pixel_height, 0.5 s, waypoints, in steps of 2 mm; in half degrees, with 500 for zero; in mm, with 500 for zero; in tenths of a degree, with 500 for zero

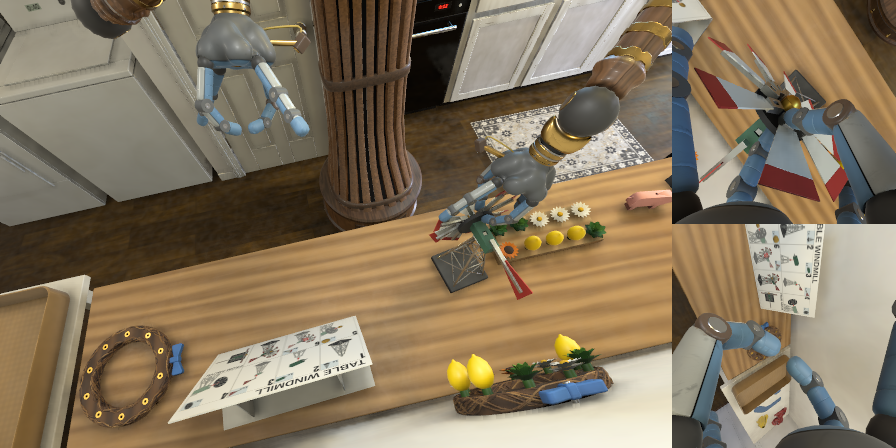R -200 404 404, -6 76 -64, -60 -54 -59, 17, tips 0 -19 163, 146 0 158, 0 18 163, -146 0 157. L 300 680 374, -34 93 -15, -32 3 95, 11, tips 0 14 175, 123 0 174, 0 -17 177, -124 0 174. Base. Camera 1754, -8 88 46, 100 9 0

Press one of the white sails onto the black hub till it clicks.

R244132675500500500501t500500500i500500500m500500499r500500500 L483209538501500500506t500503500i505500497m500497500r496500498 B500500500
